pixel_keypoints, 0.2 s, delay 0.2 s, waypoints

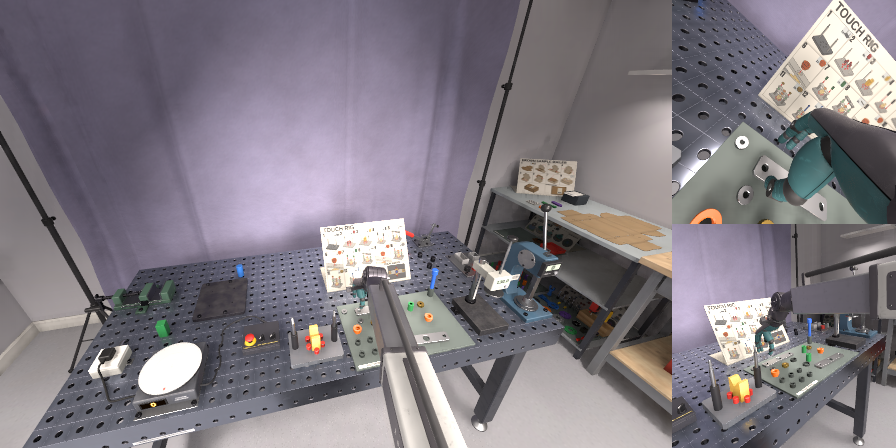R 93 310 1099, 0 89 45, -22 -44 87, 50, tips 15 15 122, 24 80 123, 6 80 123, -9 32 79, -18 32 70. Base. Camera 1720, 0 -88 -47

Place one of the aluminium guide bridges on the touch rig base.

R533578524534624514528604524t500500500i500500500m500500500r500500499l501500500
